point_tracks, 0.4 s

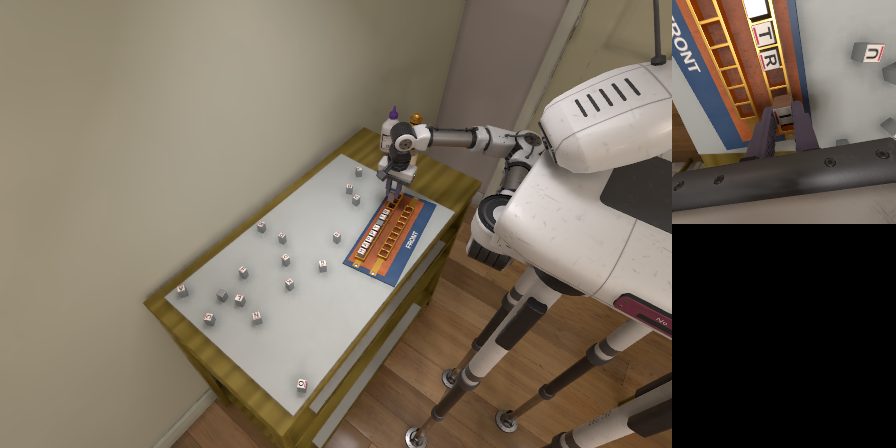R 186 -102 1240, -2 65 76, -89 -36 29, 19. Base. Camera 967, 1 -65 -76
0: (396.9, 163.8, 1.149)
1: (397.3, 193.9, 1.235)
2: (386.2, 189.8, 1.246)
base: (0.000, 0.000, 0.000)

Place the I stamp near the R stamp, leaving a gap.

0: (398.2, 165.2, 1.150)
1: (395.9, 194.2, 1.238)
2: (390.2, 192.0, 1.244)
